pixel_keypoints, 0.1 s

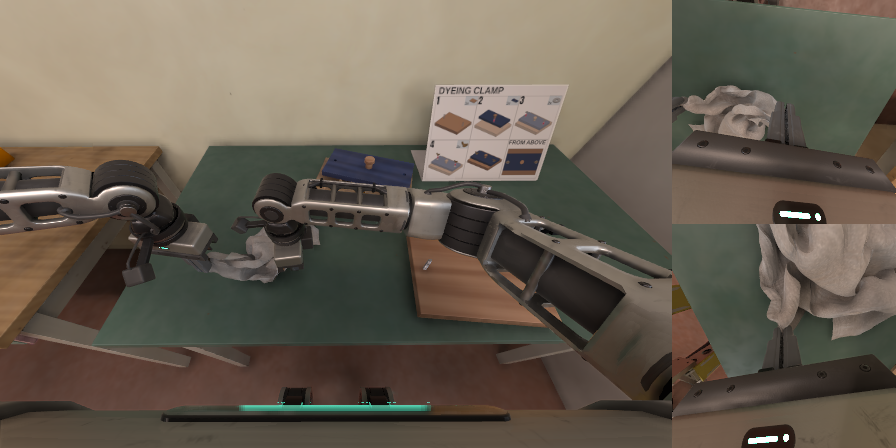R -91 89 509, 0 62 79, -15 -78 61, 2. L -271 84 456, 0 61 79, -99 -11 9, 2. Base. Head 0 52. Camera 519, 0 -62 -79

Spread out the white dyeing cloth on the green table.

R454479448464542453463525463 L329468457359529467373531466 B500500500
